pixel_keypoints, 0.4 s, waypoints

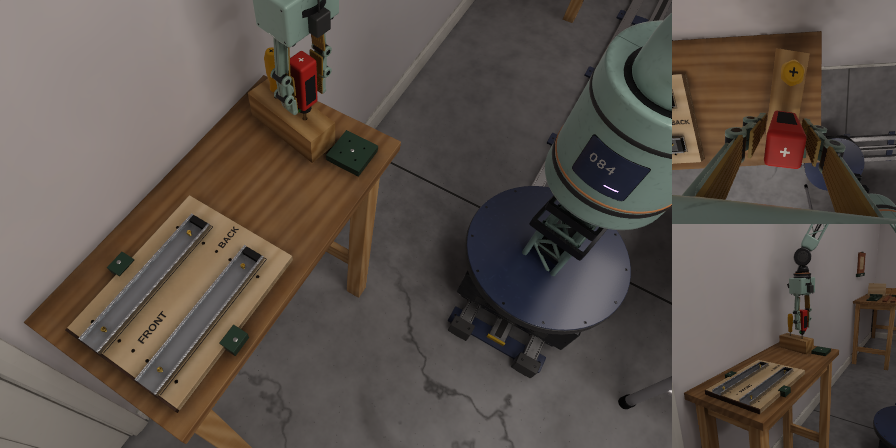R -61 -256 1017, 0 50 87, 69 -63 36, 64. Base. Camera 907, 0 -50 -87

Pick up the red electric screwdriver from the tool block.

R463226500460309508474292493 B500500500
